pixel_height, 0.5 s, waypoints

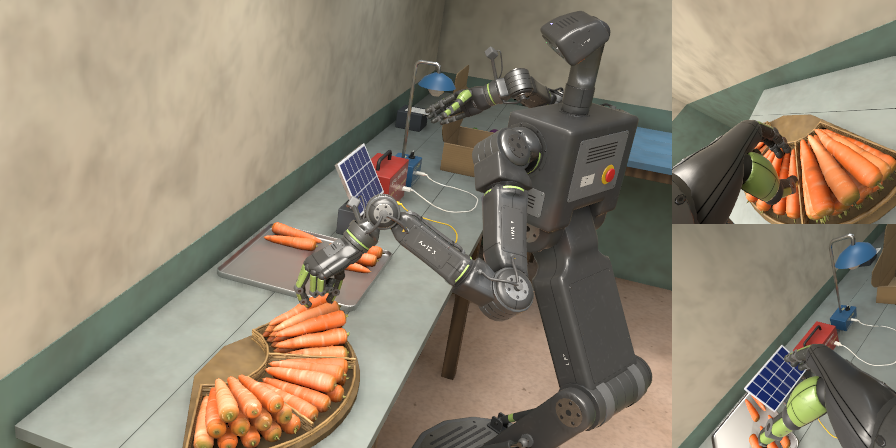R 323 526 1970, -82 49 -30, -21 24 95, 96, tips 15 -12 123, 21 106 124, 4 106 125, -13 107 122, -28 104 102. L 37 759 1331, -3 100 1, 94 2 34, 33, tips 15 -23 124, 24 -71 125, 6 -71 126, -10 -40 66, -22 -39 59. Base. Camera 915, 4 41 91, 100 -9 0

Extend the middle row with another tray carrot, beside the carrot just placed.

R437112389 L325270160483560524500t499499500i500501500m500501500r500500500l500500499 B500500500
